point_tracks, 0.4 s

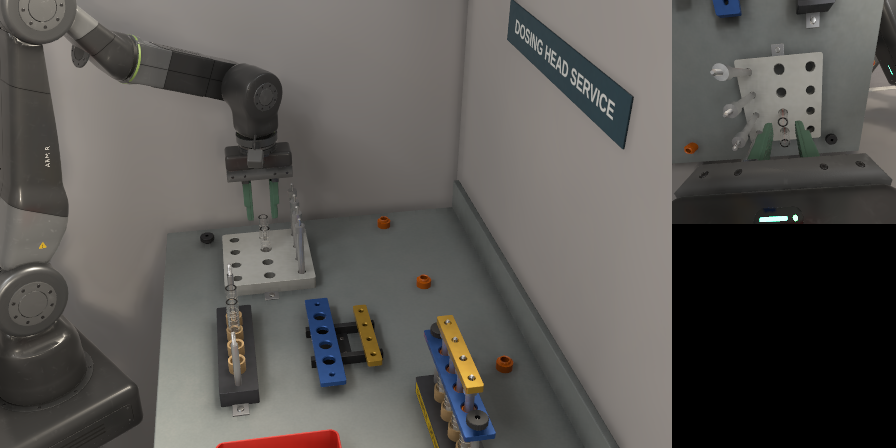R -130 -23 1417, 2 86 51, -99 9 -12, 31. Camera 809, -2 -86 -51
0: (256.6, 148.2, 1.356)
1: (275.7, 208.8, 1.420)
2: (246.7, 211.4, 1.414)

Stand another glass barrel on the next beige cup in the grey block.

0: (257.5, 154.6, 1.366)
1: (276.5, 214.2, 1.431)
2: (247.8, 216.9, 1.425)
